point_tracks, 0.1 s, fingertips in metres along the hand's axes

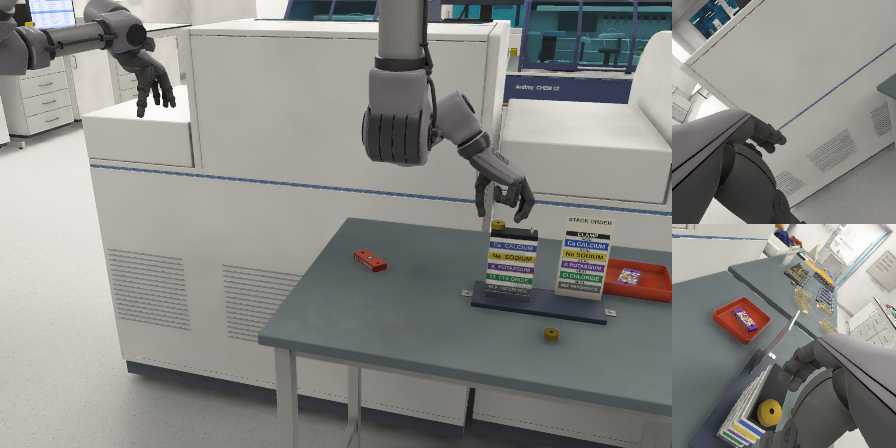R 327 -23 1188, 0 93 38, 96 11 -27, 54, tips 14 13 124, 24 82 125, 5 81 125, -11 40 64, -27 39 56. L -409 -264 1348, 1 92 38, -27 37 -89, 96, tips 15 12 123, 26 -105 124, 5 -106 125, -16 -106 122, -40 -102 103. Base. Camera 628, -1 -92 -38
0: (505.3, 153.2, 1.143)
1: (479.9, 209.7, 1.198)
2: (518.3, 213.4, 1.178)
3 thumb: (0.014, 0.013, 0.124)
4 index: (0.024, 0.082, 0.125)
5 middle: (0.005, 0.081, 0.125)
6 ring: (-0.011, 0.040, 0.064)
7 little: (-0.027, 0.039, 0.056)
10: (147.6, 51.3, 1.302)
11: (139.8, 111.3, 1.297)
12: (167.7, 101.3, 1.400)
13 thumb: (0.015, 0.012, 0.123)
14 index: (0.026, -0.105, 0.124)
15 middle: (0.005, -0.106, 0.125)
16 ring: (-0.016, -0.106, 0.122)
17 little: (-0.040, -0.102, 0.103)
base: (0.000, 0.000, 0.000)

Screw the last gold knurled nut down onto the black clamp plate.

0: (514.0, 153.7, 1.121)
1: (486.8, 213.9, 1.163)
2: (527.7, 212.5, 1.169)
3 thumb: (0.015, 0.009, 0.124)
4 index: (0.024, 0.085, 0.125)
5 middle: (0.005, 0.085, 0.126)
6 ring: (-0.011, 0.040, 0.066)
7 little: (-0.027, 0.038, 0.059)
10: (147.8, 51.4, 1.302)
11: (140.0, 111.4, 1.296)
12: (167.9, 101.4, 1.399)
